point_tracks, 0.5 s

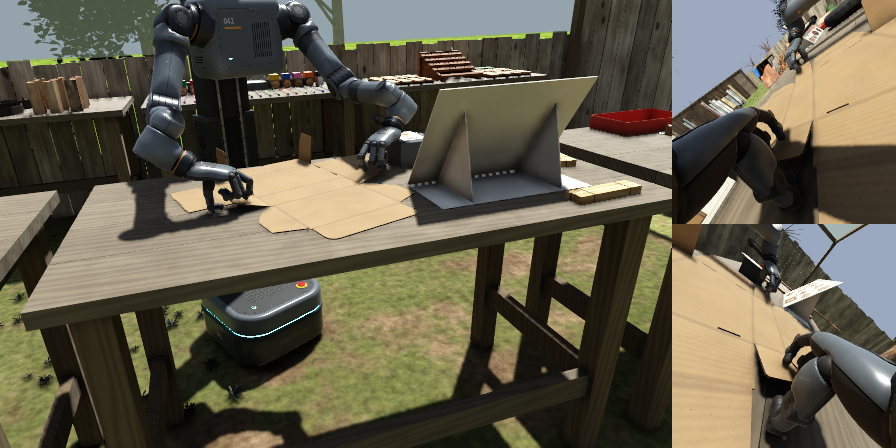R -245 -46 1117, 31 85 42, 94 -34 -1, 30, tips 18 14 108, 27 78 110, 6 44 75, -13 40 67. L 105 -149 1321, -11 98 16, 53 -8 84, 30, tips 17 -14 109, 27 -78 110, 6 -44 75, -13 -40 67. Base. Camera 1249, -4 -92 -39
0: (212.5, 158.7, 1.067)
1: (223.7, 207.5, 1.117)
2: (243.2, 200.5, 1.117)
3: (0.018, 0.014, 0.108)
4: (0.027, 0.078, 0.110)
5: (0.006, 0.044, 0.075)
6: (-0.013, 0.040, 0.067)
10: (377.0, 128.3, 1.301)
11: (375.8, 171.0, 1.342)
12: (367.6, 170.8, 1.299)
13: (0.017, -0.014, 0.109)
14: (0.027, -0.078, 0.110)
15: (0.006, -0.044, 0.075)
16: (-0.013, -0.040, 0.067)
base: (0.000, 0.000, 0.000)

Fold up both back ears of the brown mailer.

0: (229.9, 142.7, 1.076)
1: (237.9, 192.2, 1.125)
2: (257.5, 186.1, 1.126)
10: (363.6, 119.8, 1.266)
11: (363.8, 163.6, 1.311)
12: (354.9, 163.9, 1.269)
13: (0.018, -0.014, 0.109)
14: (0.027, -0.079, 0.110)
16: (-0.013, -0.040, 0.066)
